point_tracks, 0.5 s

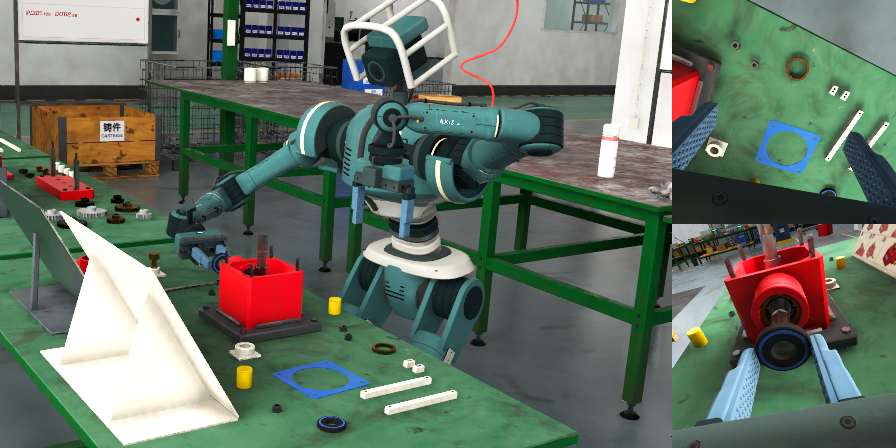R -261 84 2063, 54 39 -75, -83 8 -55, 45. L 85 0 1771, -7 97 24, 71 21 -67, 110. Base. Camera 654, 6 -97 -23
0: (195.1, 239.1, 2.153)
1: (231.0, 259.2, 2.081)
2: (204.6, 262.3, 2.045)
10: (384.5, 161.1, 1.742)
11: (405.4, 230.5, 1.727)
12: (355.0, 215.9, 1.815)
base: (0.000, 0.000, 0.000)

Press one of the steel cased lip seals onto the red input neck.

0: (198.7, 241.2, 2.134)
1: (234.1, 261.6, 2.061)
2: (210.1, 264.6, 2.028)
10: (384.5, 161.1, 1.742)
11: (405.4, 230.4, 1.727)
12: (355.1, 215.9, 1.815)
